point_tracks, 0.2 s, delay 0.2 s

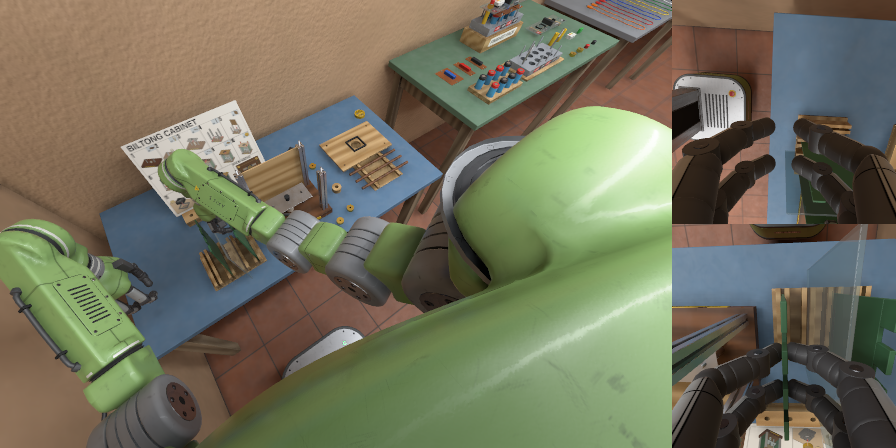R -323 -2 800, 4 45 89, -82 53 -23, 0, tips 18 -6 145, 18 8 145, -18 8 145, -18 -6 145. L -447 159 606, 0 47 88, -60 -70 38, 15, tips 18 15 147, 18 -16 147, -18 -15 146, -18 15 146. Base. Camera 1664, 0 -47 -88
0: (210.4, 201.7, 0.693)
1: (231.6, 220.6, 0.803)
2: (225.6, 224.1, 0.798)
3: (0.018, -0.006, 0.145)
4: (0.018, 0.008, 0.145)
5: (-0.018, 0.008, 0.145)
6: (-0.018, -0.006, 0.145)
10: (99.8, 276.8, 0.500)
11: (138.3, 286.1, 0.612)
12: (143.2, 298.2, 0.599)
13: (0.018, 0.015, 0.147)
14: (0.018, -0.016, 0.147)
15: (-0.018, -0.015, 0.146)
16: (-0.018, 0.015, 0.146)
base: (0.000, 0.000, 0.000)

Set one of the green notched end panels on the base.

0: (201.8, 190.1, 0.649)
1: (225.5, 211.7, 0.758)
2: (219.1, 215.4, 0.754)
3: (0.018, 0.022, 0.125)
4: (0.018, -0.032, 0.115)
5: (-0.018, -0.033, 0.114)
6: (-0.018, 0.034, 0.114)
10: (99.8, 276.9, 0.500)
11: (138.2, 286.1, 0.612)
12: (143.2, 298.3, 0.599)
16: (-0.018, 0.016, 0.147)
